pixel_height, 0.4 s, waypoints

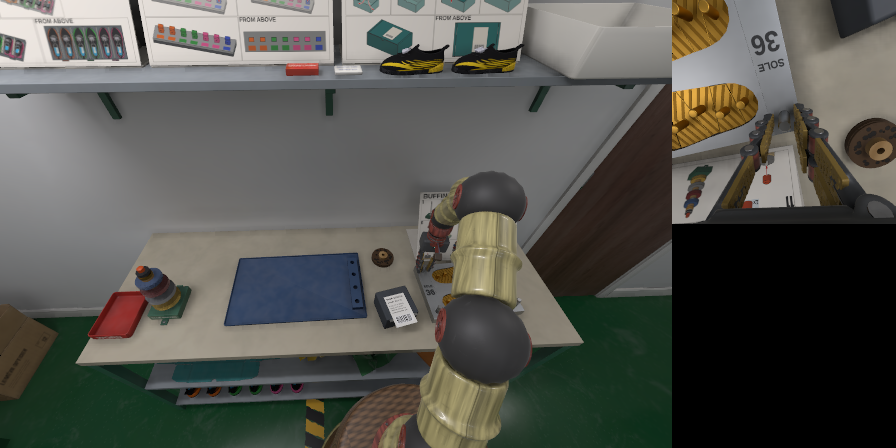R 353 889 628, 0 100 0, -99 0 10, 27. Base. Camera 950, 0 72 70, 100 0 0

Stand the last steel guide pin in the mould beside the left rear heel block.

R424258117500500500533 B500500500
